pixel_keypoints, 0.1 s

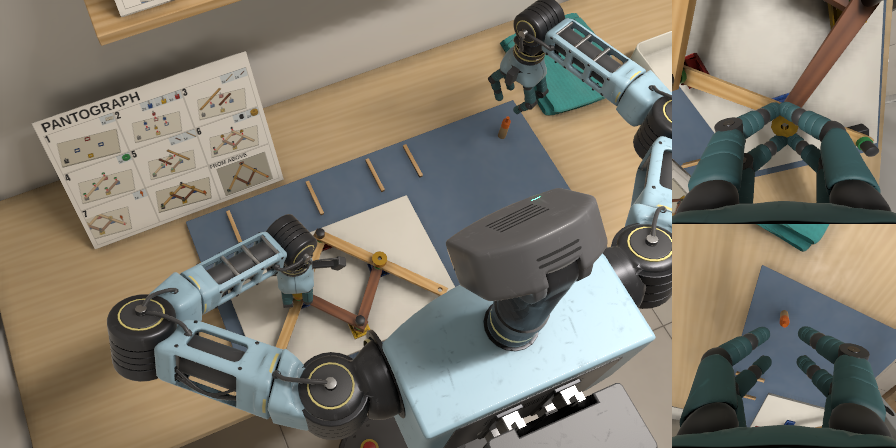R 364 -260 1530, 1 45 89, 73 61 -32, 28, tips 19 -22 131, 19 23 131, -19 23 131, -19 -23 131. L -72 126 1434, 1 44 90, 7 89 -44, 0, tips 21 1 128, 19 -10 131, -19 -2 128, -19 9 130. Base. Camera 2242, -1 -44 -90

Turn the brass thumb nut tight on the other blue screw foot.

R688252500666298500686320499t500500500i500500500m500500500r500500500 L458561500462607499462588500t498497498i500515494m500506496r500488495 B500500500
